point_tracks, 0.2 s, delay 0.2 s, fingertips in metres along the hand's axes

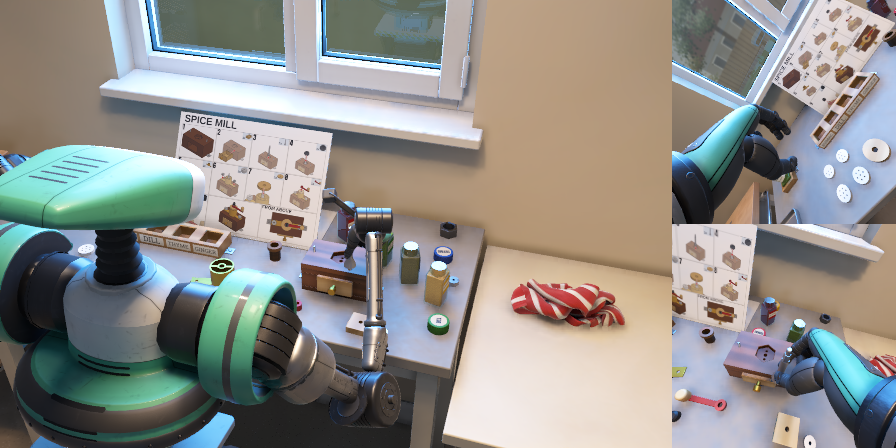R 32 59 1532, -37 65 66, 44 -51 74, 0, tips 15 37 124, 16 57 125, 6 45 63, -10 42 56, -22 42 51. L -591 -76 1553, -6 49 87, -56 71 -43, 36, tips 15 -22 124, 24 -72 126, 6 -72 125, -10 -40 66, -21 -39 60. Base. Camera 1064, 0 -83 -57
0: (371.8, 213.8, 1.452)
1: (347.5, 252.2, 1.525)
2: (351.4, 247.3, 1.539)
3 thumb: (0.015, 0.037, 0.124)
4 index: (0.016, 0.057, 0.125)
5 middle: (0.006, 0.045, 0.063)
6 ring: (-0.010, 0.042, 0.056)
7 little: (-0.022, 0.042, 0.051)
10: (53.4, 158.4, 1.448)
11: (60.0, 197.6, 1.540)
12: (78.0, 180.5, 1.565)
13 thumb: (0.015, -0.022, 0.124)
14 index: (0.024, -0.072, 0.126)
15 middle: (0.006, -0.072, 0.125)
16 ring: (-0.010, -0.040, 0.066)
17 little: (-0.021, -0.039, 0.060)
base: (0.000, 0.000, 0.000)

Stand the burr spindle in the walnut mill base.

0: (360.6, 202.8, 1.509)
1: (338.4, 238.8, 1.586)
2: (343.1, 234.5, 1.600)
3 thumb: (0.019, 0.061, 0.114)
4 index: (0.021, 0.033, 0.114)
5 middle: (0.006, 0.044, 0.064)
7 little: (-0.022, 0.042, 0.050)
10: (53.1, 158.4, 1.448)
11: (59.8, 197.7, 1.540)
12: (77.9, 180.6, 1.564)
17 little: (-0.021, -0.039, 0.059)
